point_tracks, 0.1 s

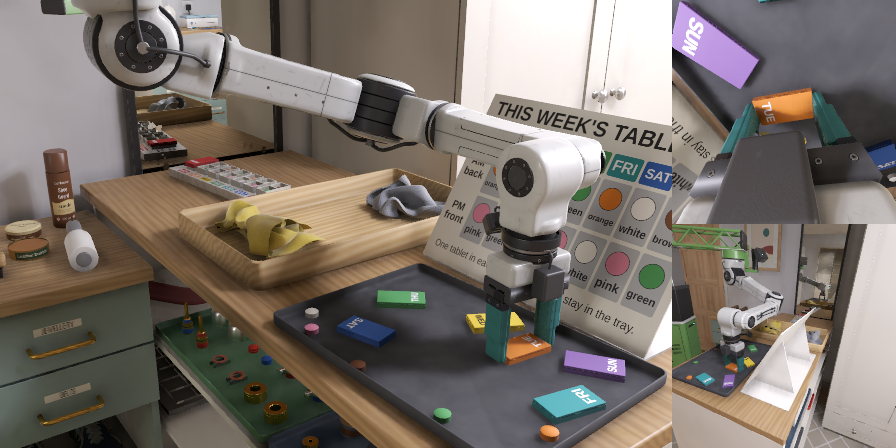R 235 150 890, 0 94 34, -88 16 -44, 69. Base. Camera 464, 0 -94 -34
0: (528.3, 253.6, 0.849)
1: (545.8, 332.6, 0.910)
2: (492.3, 349.2, 0.871)
base: (0.000, 0.000, 0.000)

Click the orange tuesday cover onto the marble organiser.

0: (528.8, 249.0, 0.847)
1: (543.5, 329.3, 0.906)
2: (495.9, 344.0, 0.871)
